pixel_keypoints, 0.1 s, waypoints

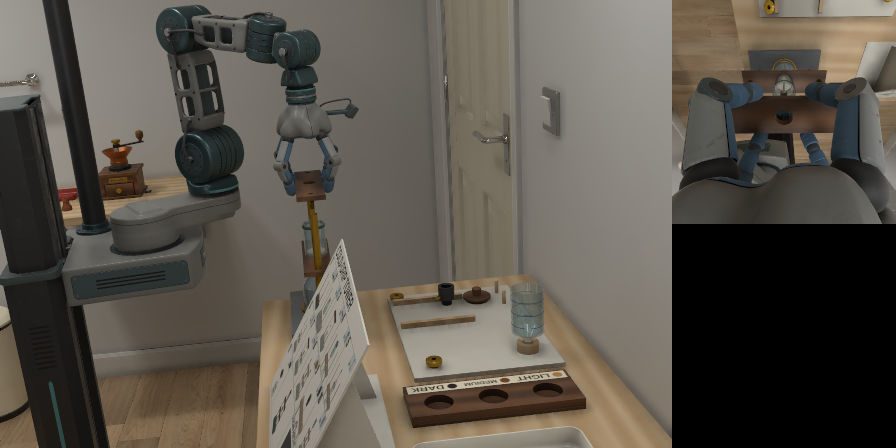R -54 -85 1614, 8 95 30, -66 27 -70, 78, tips 0 -49 157, 49 0 157, 0 49 157, -49 0 157. Base. Camera 692, -8 -95 -29

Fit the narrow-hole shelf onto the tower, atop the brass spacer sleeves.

R467346500486428497458442503t500514497i479498495m498479495r522498494 B500500501
